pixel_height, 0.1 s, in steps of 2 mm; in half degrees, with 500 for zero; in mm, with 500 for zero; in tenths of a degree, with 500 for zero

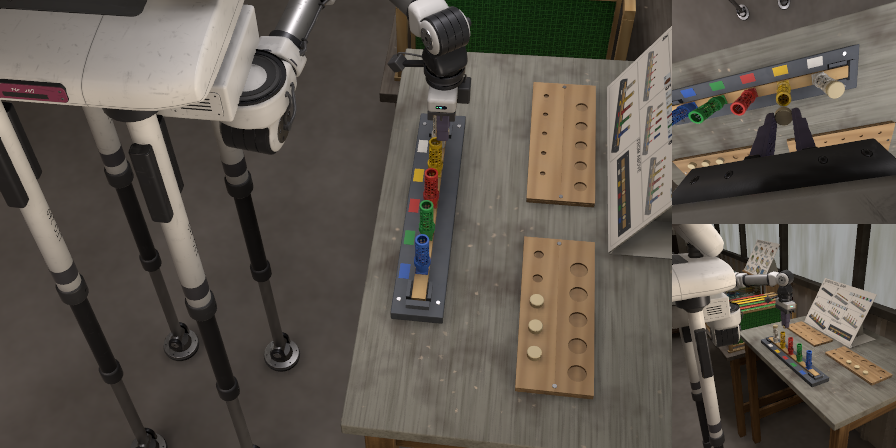R 99 1316 1257, 0 100 0, 15 0 99, 23. Base. Camera 2352, -6 78 62, 100 7 0

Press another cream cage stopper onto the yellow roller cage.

R441127517500500500490
